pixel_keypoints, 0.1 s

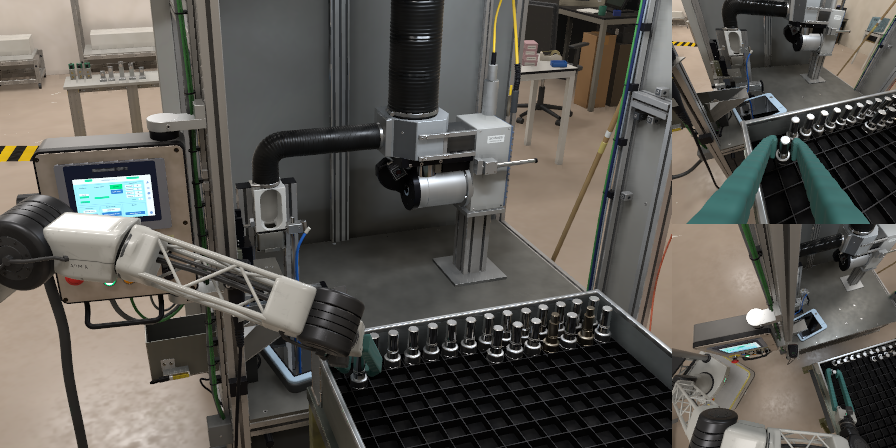R 48 297 1493, 14 34 93, 98 7 -17, 34. Camera 1767, 0 -90 -43

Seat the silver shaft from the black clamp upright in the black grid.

R515690500517704498525705502
